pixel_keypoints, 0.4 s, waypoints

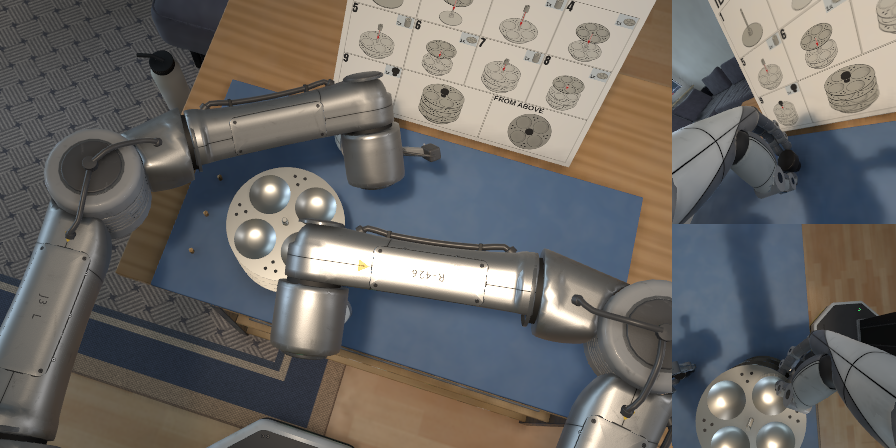R -38 61 927, -34 -50 79, 43 67 61, 0, tips 18 47 129, 24 64 133, 4 60 130, -11 43 71. L 40 -134 1078, 0 29 96, 21 94 -28, 35, tips 14 -25 134, 26 -76 135, 7 -76 135, -11 -44 72. Base. Camera 1039, 0 -28 -96

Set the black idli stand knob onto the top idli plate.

R501642500467554497476573503t498496503i501504502m503507504r500500498 L526327500526395501520358499t500497500i500507500m500507500r501500499
